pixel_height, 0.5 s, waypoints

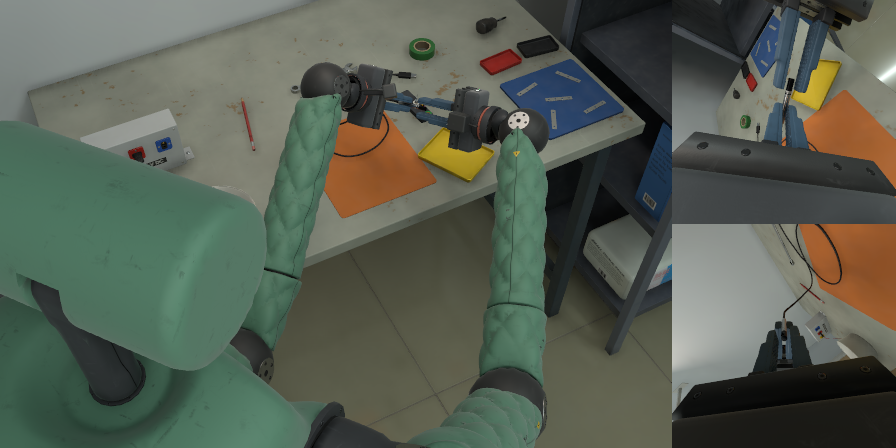R 127 1042 1134, -79 21 58, -12 87 -48, 18. L 87 1045 1153, 69 58 42, -26 75 -62, 7. Camera 1224, -3 77 63, 100 4 0

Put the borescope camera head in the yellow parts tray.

R424108181600473428500 L403103179500500500493
